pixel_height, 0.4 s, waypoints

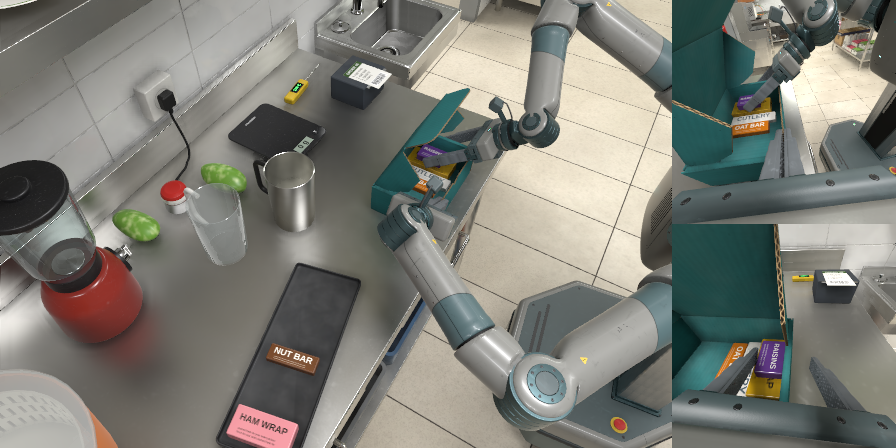R 242 931 949, -73 59 34, 51 15 84, 95. L 221 895 748, 44 57 70, 85 0 -53, 3. Base. Camera 968, -1 79 61, 100 1 0

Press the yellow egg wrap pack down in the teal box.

R435154033501500498499 L440203073500499501502 B500500500
